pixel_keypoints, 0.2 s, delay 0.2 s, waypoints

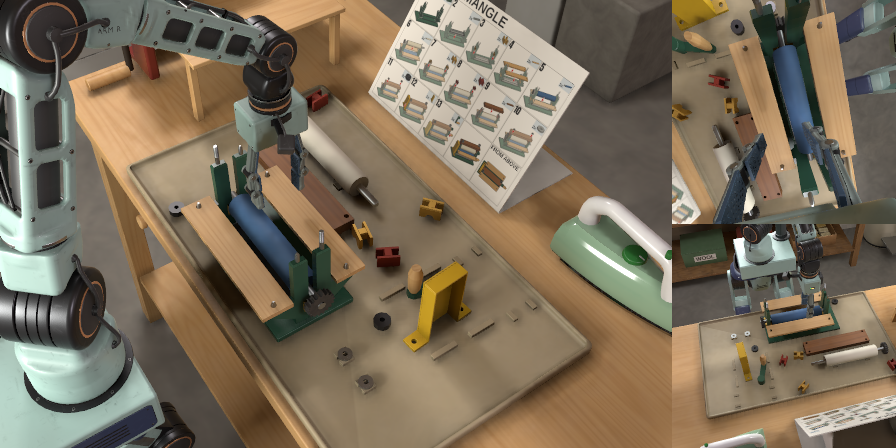R -96 -62 1320, 0 66 75, -83 42 -36, 64. Base. Camera 1112, 0 -66 -75

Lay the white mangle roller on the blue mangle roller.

R457321560481385556440414557 B500500500
